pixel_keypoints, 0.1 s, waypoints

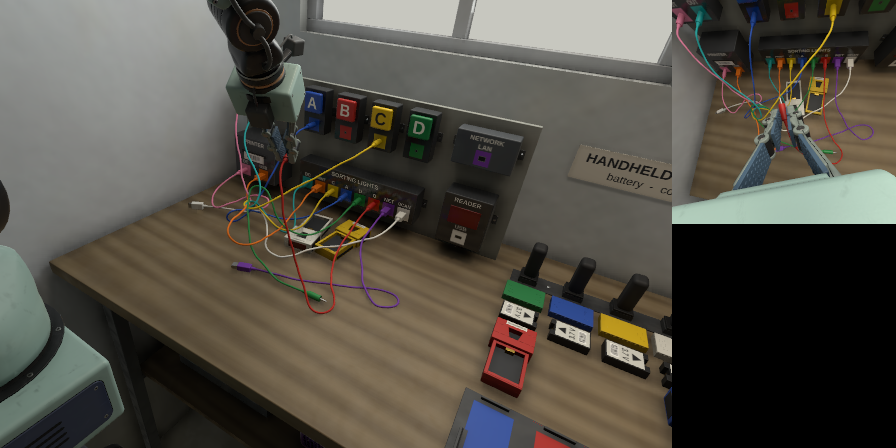R -91 -132 711, 6 41 91, 97 18 -14, 11. Base. Camera 1307, 8 -85 -52

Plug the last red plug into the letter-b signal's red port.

R449313572459377560468380560 B500500500
